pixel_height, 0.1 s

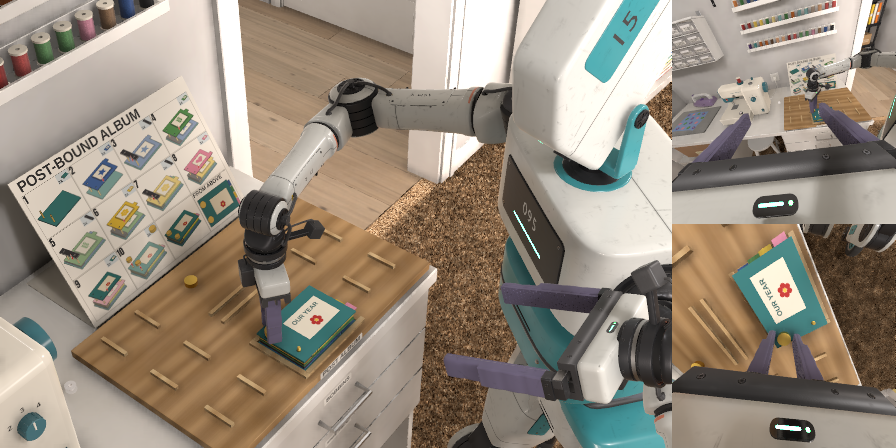R -120 1210 1098, 0 100 0, 27 0 -96, 33. L 162 798 720, -78 37 50, 56 6 83, 128. Base. Camera 1279, -1 66 75, 100 1 0

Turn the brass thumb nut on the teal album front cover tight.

R271326068500449499479 L485328481 B500500500
